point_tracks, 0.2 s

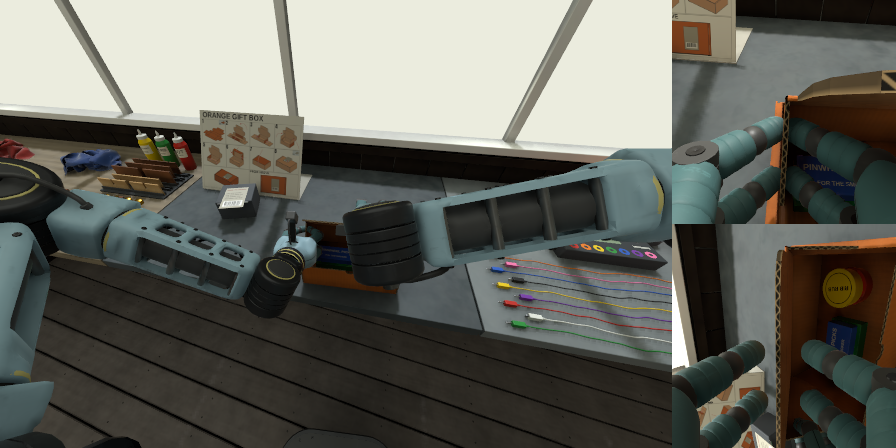R 63 8 431, 9 -4 100, -7 100 4, 22, tips 19 -19 131, 19 19 131, -19 19 131, -19 -19 131. L -71 31 545, 11 -28 95, 99 6 -9, 0, tips 18 7 129, 19 -5 130, -19 -7 130, -19 6 131. Base. Head 6 43. Camera 533, 0 -73 -68
0: (372.8, 232.1, 0.312)
1: (368.7, 216.4, 0.430)
2: (366.9, 238.0, 0.432)
3: (0.019, -0.019, 0.131)
4: (0.019, 0.019, 0.131)
5: (-0.019, 0.019, 0.131)
6: (-0.019, -0.019, 0.131)
10: (291.2, 256.9, 0.431)
11: (309.7, 236.1, 0.544)
12: (301.6, 235.5, 0.546)
13: (0.018, 0.007, 0.129)
14: (0.019, -0.005, 0.130)
15: (-0.019, -0.007, 0.130)
16: (-0.019, 0.006, 0.131)
base: (0.000, 0.000, 0.000)
head: (0.100, 0.749)

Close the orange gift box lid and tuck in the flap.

0: (372.0, 231.7, 0.321)
1: (367.9, 218.6, 0.440)
2: (366.6, 235.6, 0.441)
3: (0.019, -0.015, 0.131)
4: (0.019, 0.014, 0.131)
5: (-0.019, 0.014, 0.131)
6: (-0.019, -0.014, 0.131)
10: (291.7, 256.3, 0.433)
11: (309.8, 236.6, 0.547)
12: (301.8, 236.0, 0.549)
13: (0.018, -0.008, 0.122)
14: (0.020, 0.023, 0.113)
15: (-0.018, 0.023, 0.108)
16: (-0.018, -0.024, 0.110)
